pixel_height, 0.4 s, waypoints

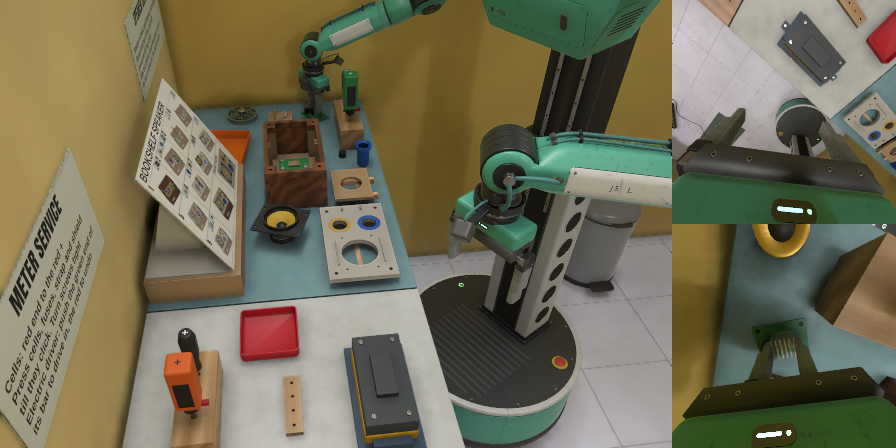R -80 928 1674, 0 100 0, 60 0 -80, 31. L 219 629 618, 0 100 0, -60 0 80, 110. Base. Camera 963, -1 65 76, 100 1 0

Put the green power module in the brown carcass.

R311094094500539500470 L482270334 B500500500
